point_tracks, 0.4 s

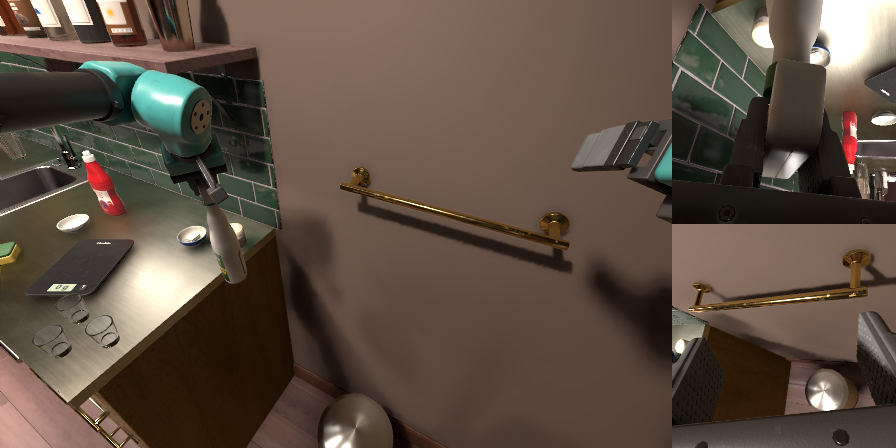R 307 -52 314, 5 -14 99, 92 39 1, 94. L -263 -82 617, -16 46 87, -90 29 -32, 24. Camera 607, 0 -81 -59
0: (811.1, 167.4, 0.196)
1: (586.0, 149.8, 0.314)
2: (687.9, 194.0, 0.315)
10: (187.5, 139.8, 0.512)
11: (191.7, 184.5, 0.610)
12: (214.5, 179.0, 0.624)

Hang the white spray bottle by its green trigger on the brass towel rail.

0: (811.4, 167.8, 0.195)
1: (586.0, 150.0, 0.314)
2: (688.0, 194.2, 0.315)
10: (225.1, 152.0, 0.466)
11: (232.3, 194.3, 0.572)
12: (253.0, 191.1, 0.577)
